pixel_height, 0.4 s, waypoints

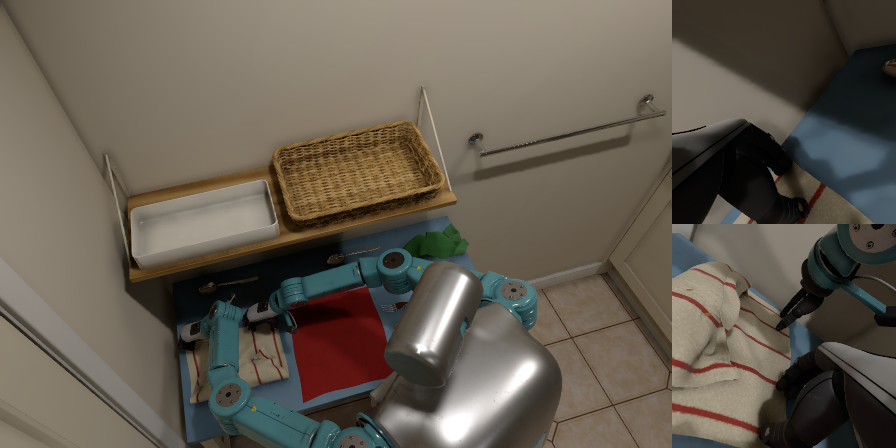R -264 1370 679, -4 100 1, -100 -4 7, 40, tips 14 19 124, 21 74 125, 4 74 125. L -441 1370 630, -3 100 0, 100 3 3, 39, tips 14 -19 124, 21 -74 126, 4 -74 126. Base. Camera 1386, -3 79 61, 100 3 0

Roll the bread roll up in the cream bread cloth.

R262327011500500500487t501504500i500491500m500491500 L201344010500500501484t501494500i500510500m500510500 B500500500
